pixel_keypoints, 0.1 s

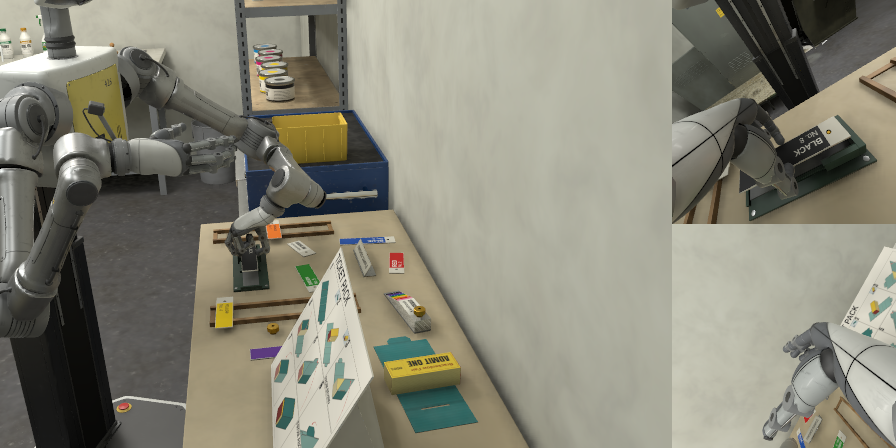R -245 -167 1318, 53 -40 74, 84 36 -41, 104, tips 9 -10 133, 25 112 135, 7 113 135, -11 113 131. L -227 81 1833, -1 88 48, 98 -7 16, 19, tips 16 -26 123, 17 -74 124, 7 -48 68, -11 -47 60. Base. Camera 856, -2 -92 -40

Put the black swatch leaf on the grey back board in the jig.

R323397500344350500394381500 L410488502417548501408550502t501489497i502510496m500500500r500500500 B500500500
